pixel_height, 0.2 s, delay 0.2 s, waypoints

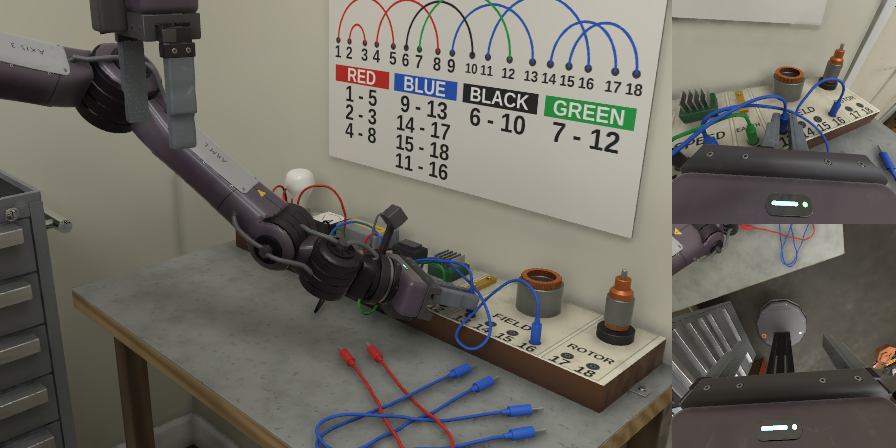R -156 134 634, 0 100 0, 52 0 -85, 110. L 182 444 923, 91 33 26, 28 0 -96, 12. Base. Camera 512, 0 34 94, 100 0 0

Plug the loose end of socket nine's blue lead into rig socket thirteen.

R157119379500500500500 L464300064500500500488 B500500500
